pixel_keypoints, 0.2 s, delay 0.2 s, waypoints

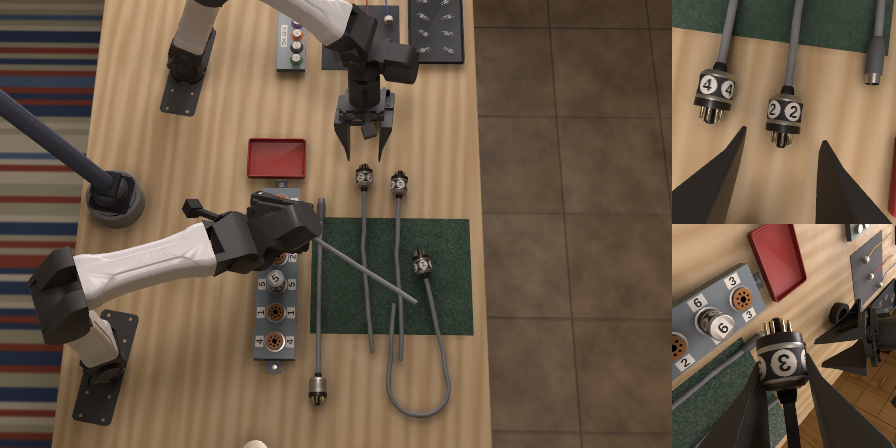R -117 -32 1517, 22 -34 91, 11 -92 -37, 30. L 51 -126 1667, 5 75 66, -99 -3 10, 53. Camera 2390, 0 -35 -94

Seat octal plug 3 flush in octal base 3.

R411507526436480520425449525 L529303503506387500549387503
